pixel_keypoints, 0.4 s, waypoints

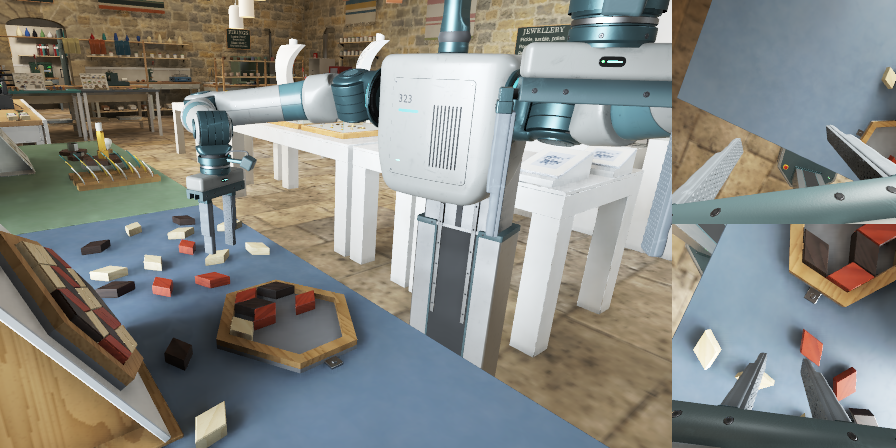R -262 45 1013, -2 94 33, -50 28 -82, 53. L 224 7 427, -2 94 33, -95 -12 28, 128. Base. Camera 458, 2 -94 -33

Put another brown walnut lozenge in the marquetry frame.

R362429627378492617354503627 L758315501651495500820523500 B500500500
